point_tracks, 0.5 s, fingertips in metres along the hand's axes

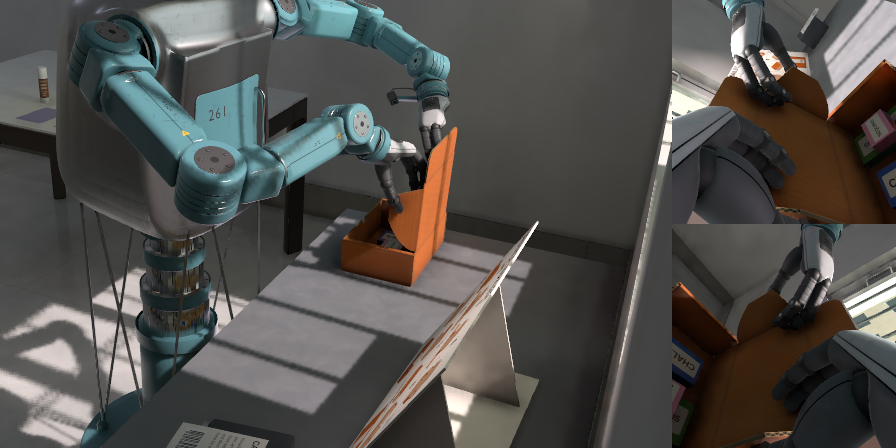R 130 -49 1522, 31 85 42, 61 -52 60, 41, tips 15 16 125, 21 71 125, 4 72 125. L 198 -115 1674, 18 97 15, 12 -18 98, 41, tips 15 -15 125, 21 -73 125, 4 -71 125. Base. Camera 763, 5 -90 -42
0: (388.3, 135.7, 1.471)
1: (397.9, 204.1, 1.503)
2: (417.0, 187.0, 1.540)
3 thumb: (0.015, 0.016, 0.125)
4 index: (0.021, 0.071, 0.125)
5 middle: (0.004, 0.072, 0.125)
10: (425.2, 104.7, 1.655)
11: (435.5, 163.2, 1.703)
12: (435.4, 166.7, 1.644)
13 thumb: (0.015, -0.015, 0.125)
14 index: (0.021, -0.073, 0.125)
15 middle: (0.004, -0.071, 0.125)
base: (0.000, 0.000, 0.000)

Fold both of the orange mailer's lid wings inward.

0: (391.0, 132.9, 1.485)
1: (399.7, 200.2, 1.513)
2: (410.2, 191.2, 1.543)
3 thumb: (0.015, 0.017, 0.125)
4 index: (0.021, 0.062, 0.125)
5 middle: (0.004, 0.062, 0.125)
10: (422.6, 106.8, 1.641)
11: (433.7, 164.0, 1.692)
12: (431.3, 169.0, 1.655)
13 thumb: (0.015, -0.017, 0.125)
14 index: (0.021, -0.062, 0.126)
15 middle: (0.004, -0.061, 0.125)
